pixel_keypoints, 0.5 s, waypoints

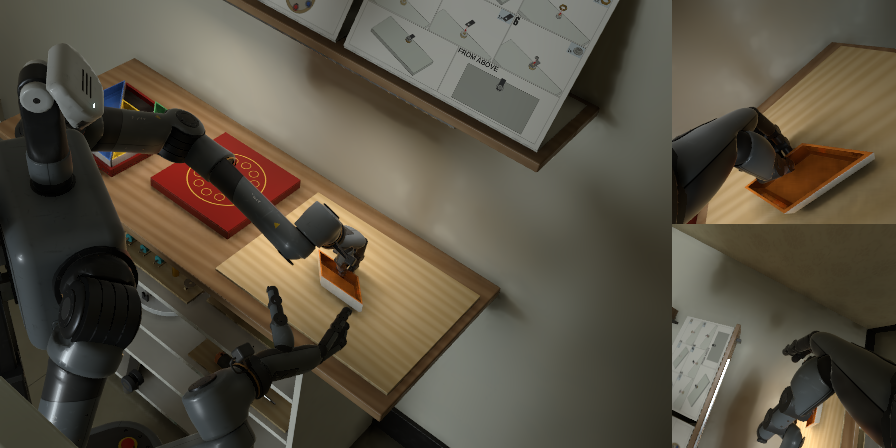R -43 127 1293, 13 -77 62, 91 35 24, 96, tips 17 -13 122, 29 106 123, 6 107 125, -18 107 121. L 22 99 1858, -13 72 68, -66 45 -60, 2, tips 16 -37 124, 24 -56 124, 6 -55 125, -13 -40 67. Base. Camera 1399, 12 -71 -69

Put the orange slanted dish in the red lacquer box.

R459724500 L518495491508556492512551490t506460477i498521490m500519487r500500496 B500500500
